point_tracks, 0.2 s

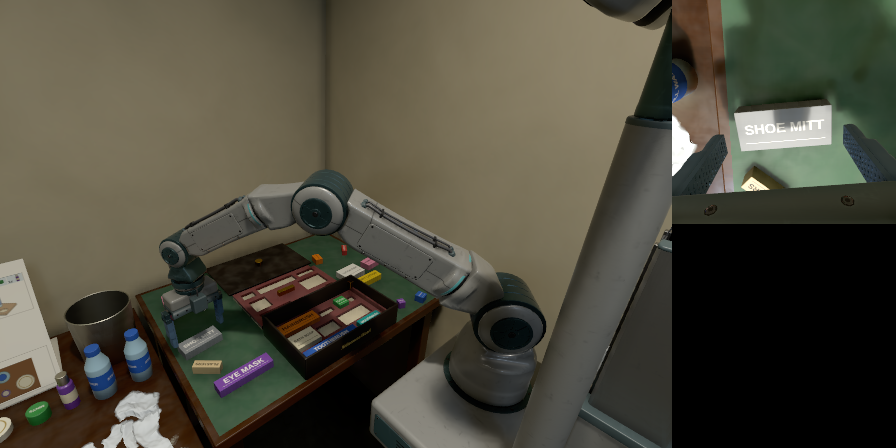R -336 256 844, -1 91 41, 67 -30 68, 105. Base. Camera 638, 2 -91 -41
0: (188.8, 286.8, 0.795)
1: (171.3, 341.8, 0.802)
2: (220.0, 315.8, 0.887)
base: (0.000, 0.000, 0.000)

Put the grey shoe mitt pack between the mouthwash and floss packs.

0: (189.2, 288.1, 0.797)
1: (171.6, 342.9, 0.803)
2: (220.2, 316.9, 0.888)
